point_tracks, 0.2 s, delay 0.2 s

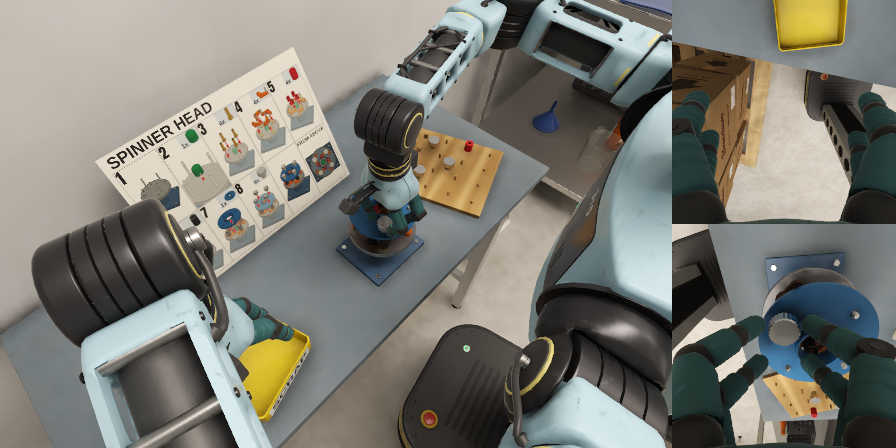R 90 -13 699, 11 52 85, -65 -61 46, 28, tips 19 -22 131, 19 22 131, -19 22 131, -19 -22 131. L -107 151 416, 5 56 82, 57 -69 44, 112, tips 19 66 131, 19 -66 131, -19 -66 131, -19 66 131. Base. Camera 739, -5 -56 -82
0: (388.3, 171.0, 0.597)
1: (398.9, 223.9, 0.688)
2: (378.8, 207.0, 0.710)
3: (0.019, -0.022, 0.131)
4: (0.019, 0.022, 0.131)
5: (-0.019, 0.022, 0.131)
6: (-0.019, -0.022, 0.131)
10: (187.3, 332.8, 0.317)
11: (270.7, 321.7, 0.445)
12: (180.3, 434.3, 0.387)
13: (0.019, 0.066, 0.131)
14: (0.019, -0.066, 0.131)
15: (-0.019, -0.066, 0.131)
16: (-0.019, 0.066, 0.131)
base: (0.000, 0.000, 0.000)

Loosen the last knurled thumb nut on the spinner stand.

0: (393.3, 172.8, 0.599)
1: (393.7, 232.5, 0.683)
2: (395.3, 209.2, 0.709)
4: (0.019, 0.021, 0.131)
5: (-0.019, 0.023, 0.131)
6: (-0.019, -0.021, 0.131)
10: (187.6, 332.4, 0.317)
11: (270.9, 321.5, 0.445)
12: (180.5, 434.1, 0.387)
